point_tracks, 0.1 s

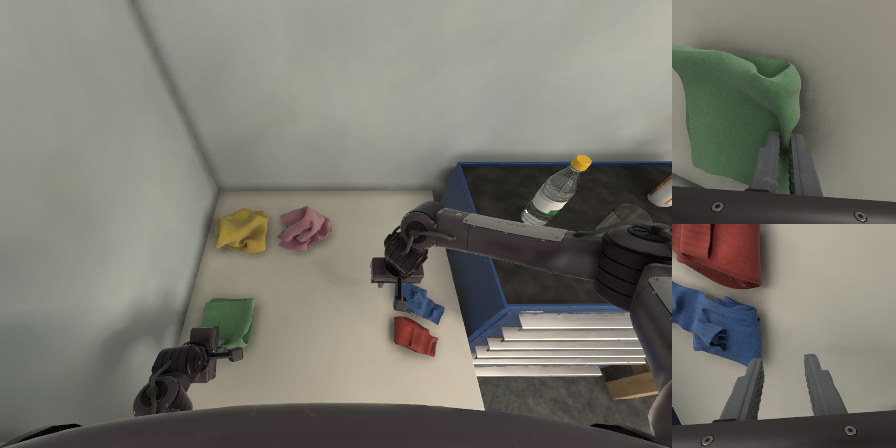R 135 149 792, 0 46 89, -100 0 0, 35. L -292 303 785, -1 20 98, -1 98 -20, 8. Base. Head 0 54. Camera 1644, 0 -58 -81
0: (397.1, 266.0, 0.686)
1: (399.6, 282.1, 0.792)
2: (377.8, 282.0, 0.792)
10: (197.7, 354.5, 0.668)
11: (217.5, 350.1, 0.782)
12: (218.4, 338.4, 0.788)
base: (0.000, 0.000, 0.000)
head: (0.000, 0.950)

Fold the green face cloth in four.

0: (396.9, 266.0, 0.686)
1: (399.4, 282.1, 0.792)
2: (377.6, 282.0, 0.792)
10: (197.1, 359.7, 0.665)
11: (217.2, 353.7, 0.780)
12: (218.0, 342.7, 0.785)
